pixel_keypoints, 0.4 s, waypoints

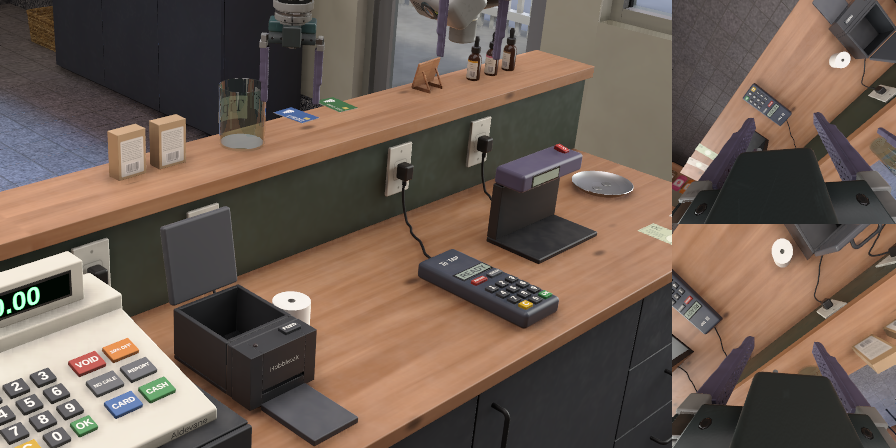R -81 -228 1881, -5 90 42, -100 -5 -1, 80. L 216 -284 1725, -5 90 42, -100 -5 -1, 80. Camera 990, 5 -90 -42

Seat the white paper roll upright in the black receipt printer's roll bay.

R469268491480380470429357486 L639136500
